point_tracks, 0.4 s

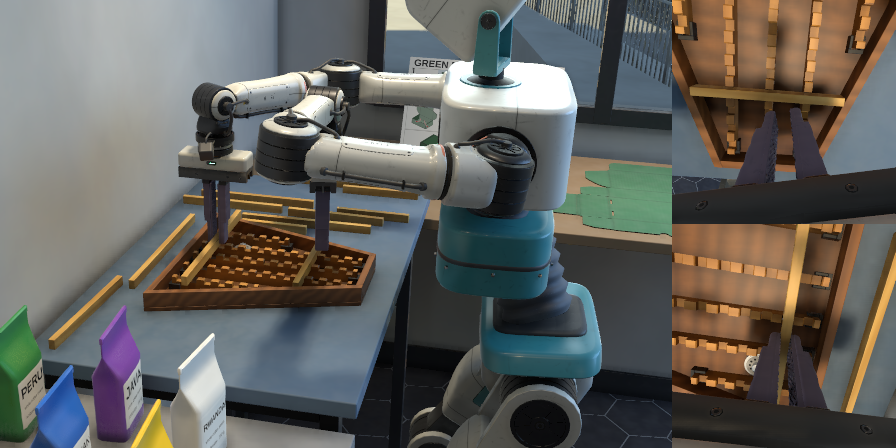R -222 21 1760, -2 92 39, -98 -10 18, 10. L -26 31 1715, -2 92 39, -1 -39 92, 16. Base. Camera 1617, 2 -92 -39
0: (215.2, 174.2, 1.713)
1: (224.5, 234.9, 1.757)
2: (209.4, 233.3, 1.762)
10: (322.0, 178.4, 1.668)
11: (320.9, 235.8, 1.731)
12: (320.9, 243.9, 1.698)
base: (0.000, 0.000, 0.000)

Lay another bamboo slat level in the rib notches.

0: (215.5, 174.3, 1.715)
1: (222.2, 234.9, 1.759)
2: (212.0, 233.8, 1.763)
10: (322.1, 178.3, 1.668)
11: (321.0, 235.7, 1.731)
12: (321.0, 243.8, 1.698)
